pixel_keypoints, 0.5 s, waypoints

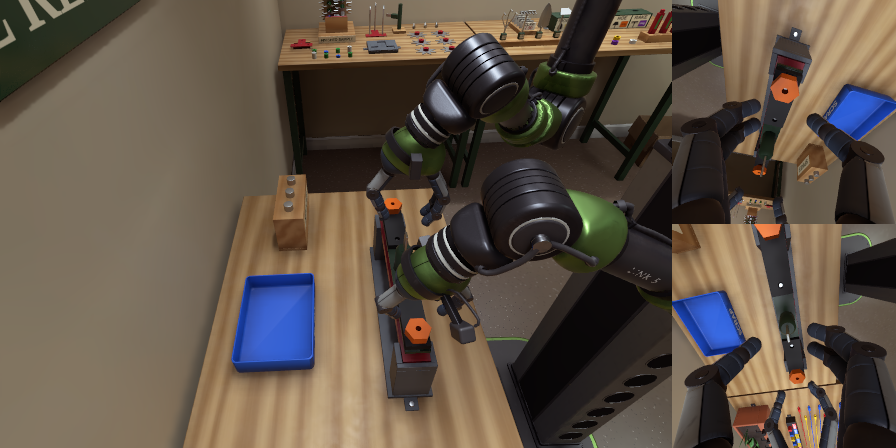R 114 -19 609, 3 72 69, 100 2 -7, 51, tips 0 -34 146, 12 34 147, -12 34 147. L 119 119 533, 3 53 85, -98 20 -8, 51, tips 0 34 145, 12 -34 147, -12 -34 147. Base. Camera 684, -3 -72 -69

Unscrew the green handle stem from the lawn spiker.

R575416530550496538584511513t500504499i500497500m500497500 L596614561558660552601650547t500499500i500501500m500501500 B500500500
